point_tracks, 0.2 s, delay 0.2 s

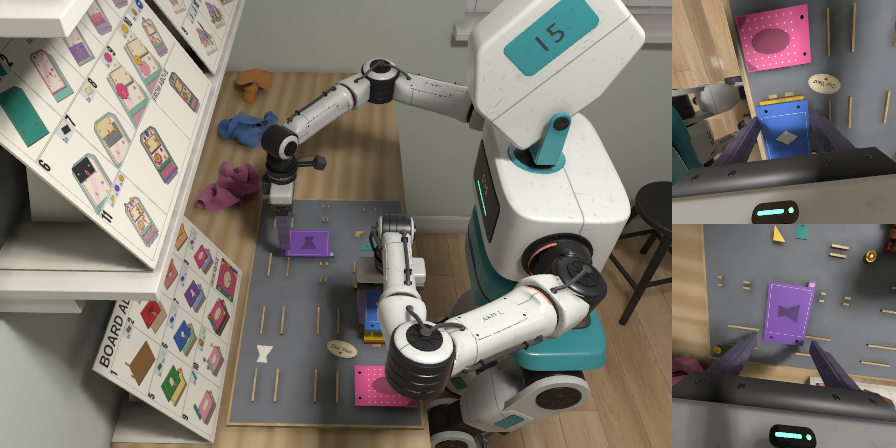R -118 11 1390, 0 70 71, -2 71 -70, 98. L 104 196 1213, -1 70 71, -100 -1 0, 88. Base. Camera 1863, 1 -70 -71
0: (282.8, 190.5, 1.305)
1: (287.7, 210.6, 1.431)
2: (284.0, 245.5, 1.348)
10: (388.6, 279.7, 1.128)
11: (358.8, 315.5, 1.214)
12: (409.9, 316.3, 1.213)
base: (0.000, 0.000, 0.000)

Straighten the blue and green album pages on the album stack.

0: (282.8, 190.5, 1.305)
1: (287.7, 210.6, 1.431)
2: (284.1, 245.5, 1.348)
10: (388.6, 281.7, 1.132)
11: (361.6, 317.2, 1.217)
12: (407.1, 317.9, 1.217)
